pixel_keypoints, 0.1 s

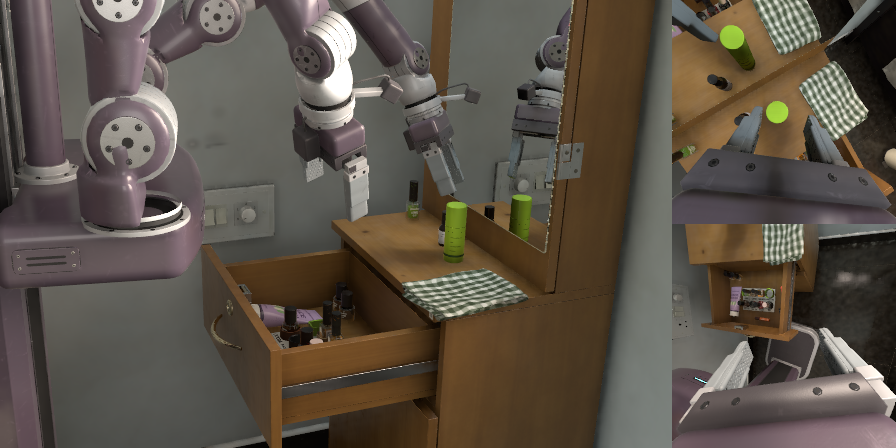R -2 -46 1171, 6 73 68, 56 53 -63, 94. L 203 -74 1536, 37 91 18, -33 31 -89, 59. Base. Camera 1299, 2 -94 -34

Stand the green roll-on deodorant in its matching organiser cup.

R491339500 L595350504614453504623434504 B500500500
